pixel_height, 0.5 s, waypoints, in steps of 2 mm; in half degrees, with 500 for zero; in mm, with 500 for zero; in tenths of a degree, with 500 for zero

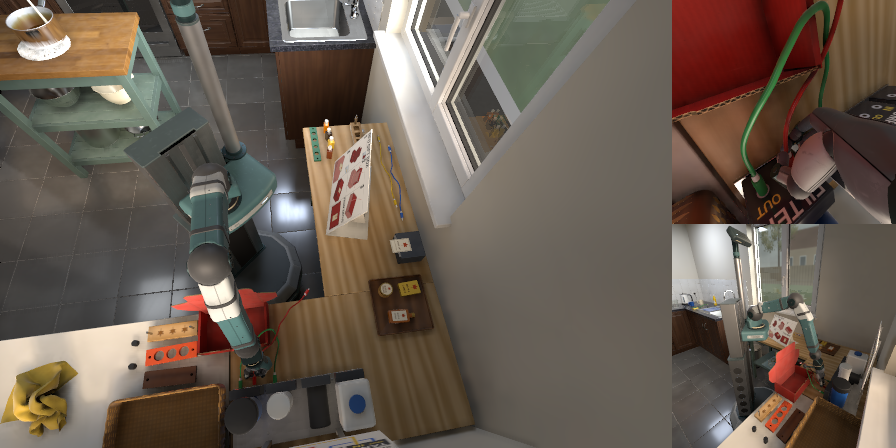R -222 1239 -13, -44 67 -60, 75 64 16, 0, tips 19 39 103, 20 54 105, 6 45 62. Base. Camera 2037, 6 89 44, 100 -6 0

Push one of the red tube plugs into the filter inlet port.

R251382399499501500500t501513495i502486494m500500500 B500500500
